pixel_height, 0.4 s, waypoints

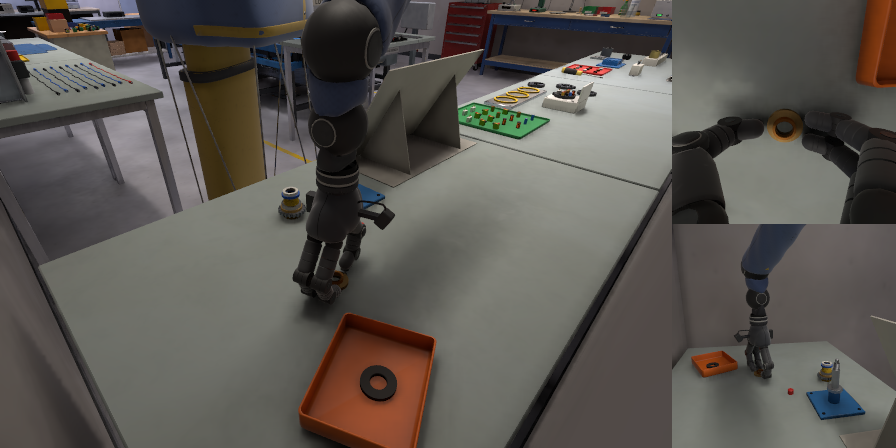R 2 419 465, -1 100 0, -47 0 -88, 47, tips 0 -35 159, 15 34 161, -15 34 161. Base. Camera 425, 0 55 83, 100 0 0

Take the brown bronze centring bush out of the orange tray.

R335279003500500500501t500500500i500500500m500500500
